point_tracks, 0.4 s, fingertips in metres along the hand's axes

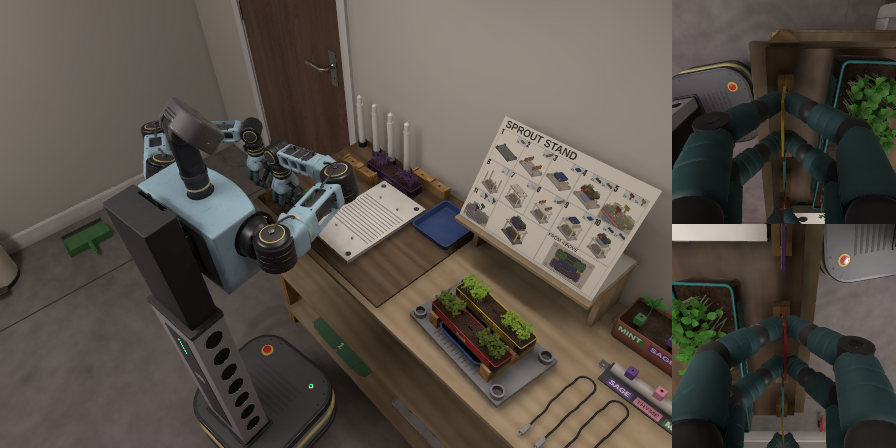R -156 -64 1753, 10 71 70, -78 49 -39, 0, tips 19 -5 130, 19 6 131, -19 6 130, -19 -5 131. L -252 -146 1849, 10 71 70, 79 -48 38, 0, tips 19 6 130, 19 -6 130, -19 -6 130, -19 6 130. Base. Camera 1254, -10 -71 -70
0: (282.5, 176.5, 1.669)
1: (290.9, 202.6, 1.757)
2: (286.1, 205.4, 1.749)
3 thumb: (0.019, -0.005, 0.130)
4 index: (0.019, 0.006, 0.131)
5 middle: (-0.019, 0.006, 0.130)
6 ring: (-0.019, -0.005, 0.131)
10: (256.8, 154.6, 1.765)
11: (266.1, 180.5, 1.853)
12: (261.3, 183.0, 1.845)
13 thumb: (0.019, 0.006, 0.130)
14 index: (0.019, -0.006, 0.130)
15 middle: (-0.019, -0.006, 0.130)
16 ring: (-0.019, 0.006, 0.130)
base: (0.000, 0.000, 0.000)

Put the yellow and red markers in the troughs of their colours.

0: (285.9, 167.8, 1.587)
1: (294.5, 195.8, 1.675)
2: (289.5, 198.8, 1.667)
3 thumb: (0.019, 0.012, 0.119)
4 index: (0.019, -0.022, 0.112)
5 middle: (-0.019, -0.021, 0.112)
6 ring: (-0.019, 0.024, 0.111)
10: (272.6, 143.9, 1.701)
11: (281.3, 171.3, 1.788)
12: (276.5, 173.9, 1.780)
13 thumb: (0.019, -0.013, 0.120)
14 index: (0.019, 0.022, 0.111)
15 middle: (-0.019, 0.021, 0.112)
16 ring: (-0.019, -0.023, 0.111)
